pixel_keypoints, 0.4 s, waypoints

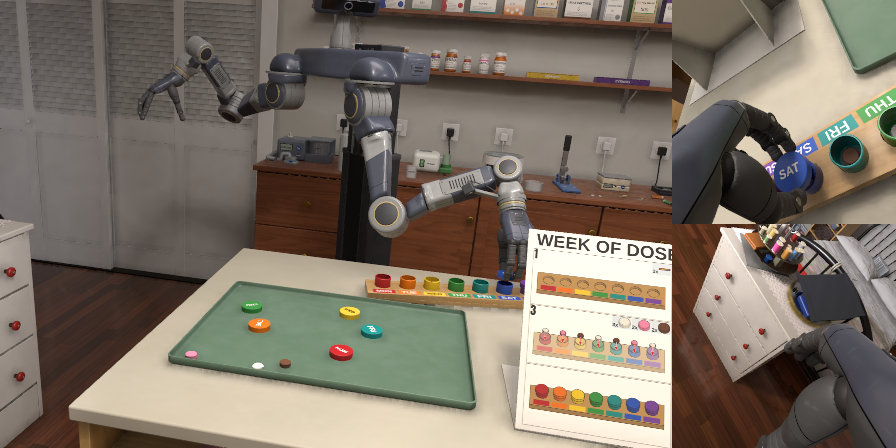R -535 -331 1735, -7 96 27, -93 3 -35, 96, tips 15 -12 123, 21 106 124, 4 106 125, -13 107 122, -28 104 102. L 387 108 1272, -7 97 24, -8 -24 97, 35, tips 15 -20 124, 24 -69 125, 6 -70 125, -10 -43 56, -22 -42 51. Base. Camera 1290, 7 -96 -27

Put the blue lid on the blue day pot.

R326279500t500500500i500500500r500500500 L671497522665573499671577510t501485497i499508498m500507498r500501501l500500500 B500500500
